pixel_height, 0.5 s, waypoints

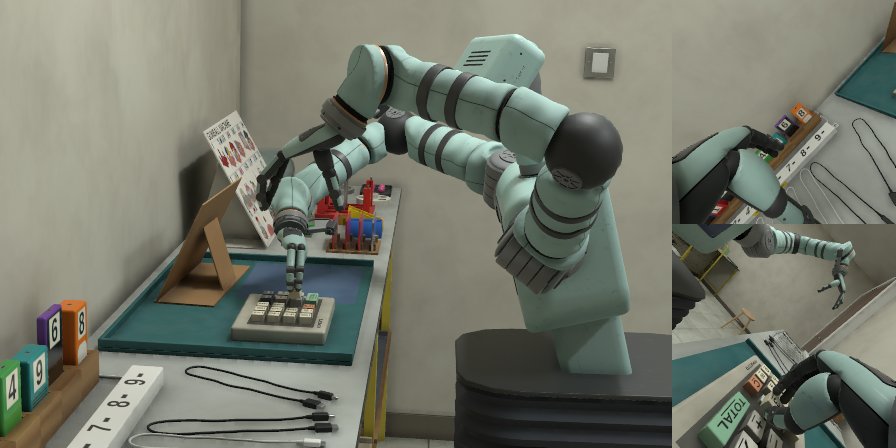R -55 541 1921, 1 92 -39, 1 -39 -92, 14, tips 13 25 105, 18 52 105, 4 51 105. L -37 300 1476, 0 100 0, 100 0 -9, 81, tips 13 10 103, 18 -89 104, 3 -90 105. Base. Camera 616, 1 22 98, 100 -3 0

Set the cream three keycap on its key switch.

R292292070499500501487t500504499i500499500m500497499 L301202316 B500500500
